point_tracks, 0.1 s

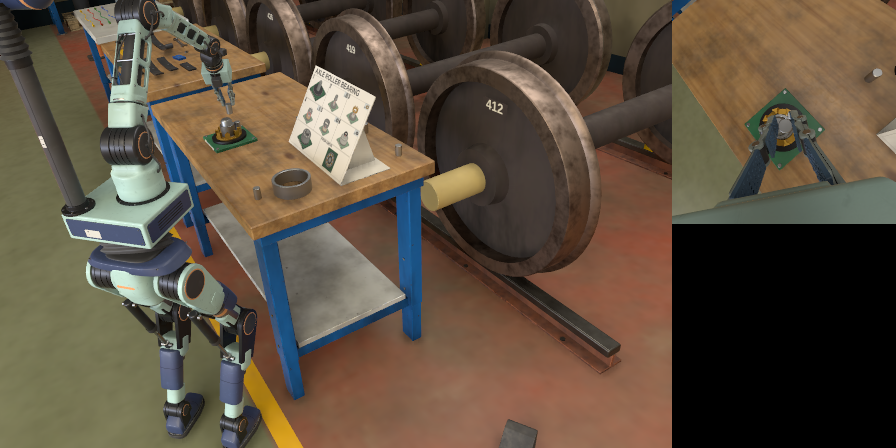R -411 -470 2087, 7 46 89, 100 -9 -3, 23. Base. Camera 1730, -9 -83 -55
0: (218.2, 77.0, 1.981)
1: (220.7, 99.5, 2.088)
2: (231.9, 98.4, 2.086)
base: (0.000, 0.000, 0.000)

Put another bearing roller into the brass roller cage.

0: (217.7, 76.7, 2.011)
1: (223.5, 98.2, 2.118)
2: (228.7, 97.8, 2.117)
